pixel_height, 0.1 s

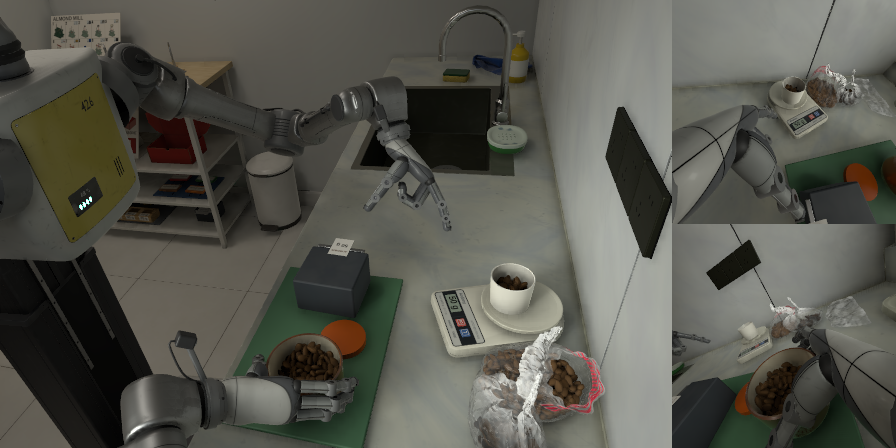R -110 617 500, 36 49 80, 91 1 -41, 104, tips 7 -28 125, 25 140 114, 7 132 122, -11 128 122. L 71 538 780, -42 76 -49, -91 -36 23, 85, tips 9 10 133, 28 -143 117, 5 -40 74, -10 -38 68. Base. Camera 686, -5 57 82, 100 10 0

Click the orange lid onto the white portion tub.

R302366069t500498499i499500500m500500500r500504497 L398215149500500500501t500500500i499499500m500500501r500500500 B500500500
